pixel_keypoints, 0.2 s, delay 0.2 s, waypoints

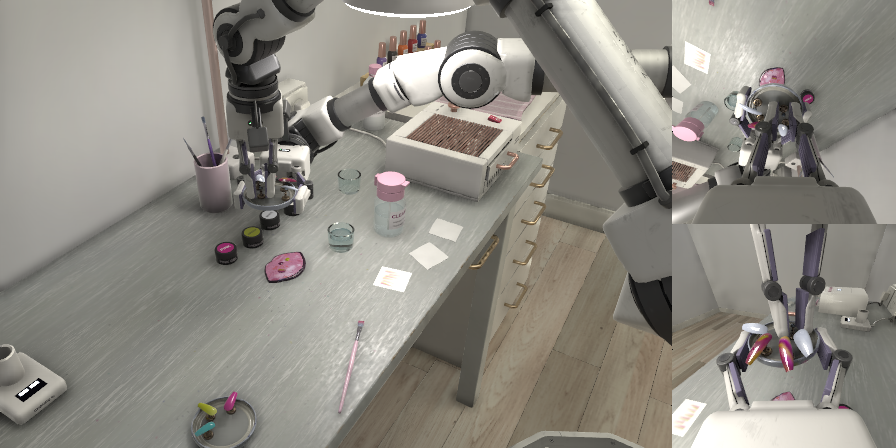R -97 -32 875, -15 56 -81, -99 -8 13, 75. L -108 -55 860, -1 81 58, -99 5 -10, 13. Camera 610, 0 -83 -56

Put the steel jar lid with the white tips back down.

R450406499461469500404463498 L417307487411427488434426488
